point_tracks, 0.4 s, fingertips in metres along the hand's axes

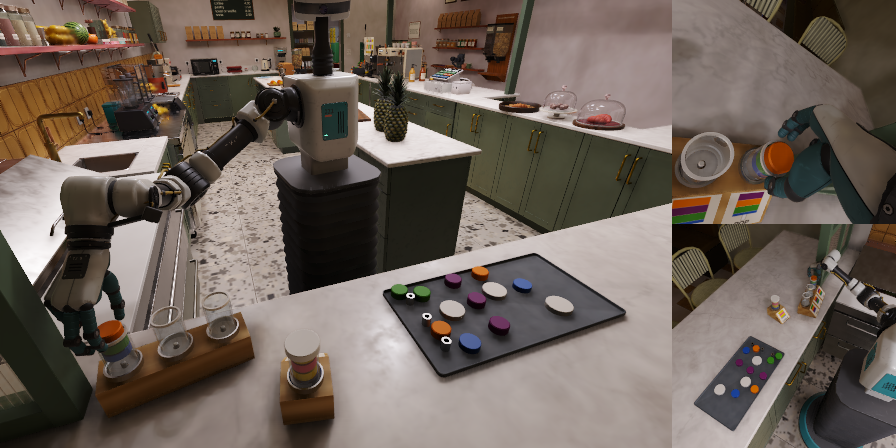R -384 177 567, 2 88 48, 4 48 -88, 57, tips 15 11 124, 24 81 125, 6 85 125, -10 41 62, -22 40 56. Base. Camera 580, -2 -88 -48
0: (78.8, 270.4, 0.510)
1: (118.6, 311.7, 0.601)
2: (93.4, 346.3, 0.534)
3 thumb: (0.015, 0.011, 0.124)
4 index: (0.024, 0.081, 0.125)
5 middle: (0.006, 0.085, 0.125)
6 ring: (-0.010, 0.041, 0.062)
7 little: (-0.022, 0.040, 0.056)
base: (0.000, 0.000, 0.000)

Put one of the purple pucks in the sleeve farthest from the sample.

0: (81.2, 248.0, 0.493)
1: (121.4, 294.4, 0.583)
2: (96.4, 326.9, 0.518)
3 thumb: (0.015, 0.012, 0.124)
4 index: (0.024, 0.082, 0.125)
5 middle: (0.006, 0.081, 0.125)
6 ring: (-0.010, 0.041, 0.064)
7 little: (-0.022, 0.040, 0.058)
